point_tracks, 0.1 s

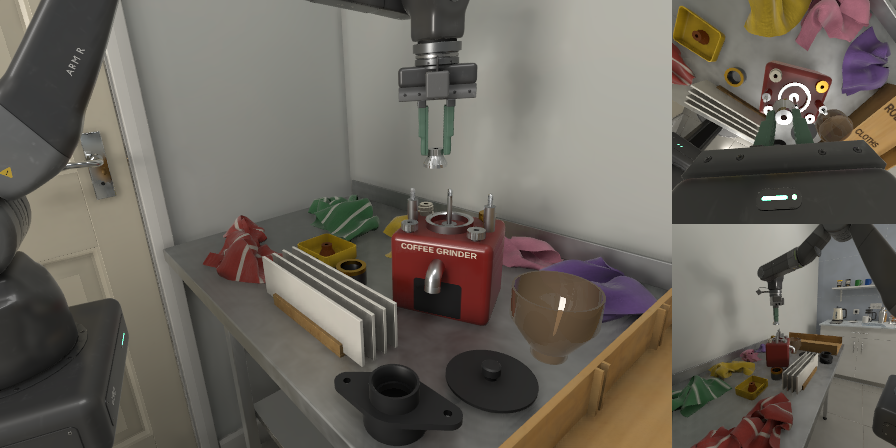R 158 -122 662, 7 93 35, 98 0 -20, 23. Base. Camera 396, -7 -93 -35
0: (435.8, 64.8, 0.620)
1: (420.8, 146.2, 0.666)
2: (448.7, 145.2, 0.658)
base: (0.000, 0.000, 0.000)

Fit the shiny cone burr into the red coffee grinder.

0: (450.3, 72.7, 0.608)
1: (437.1, 155.0, 0.653)
2: (459.0, 154.1, 0.648)
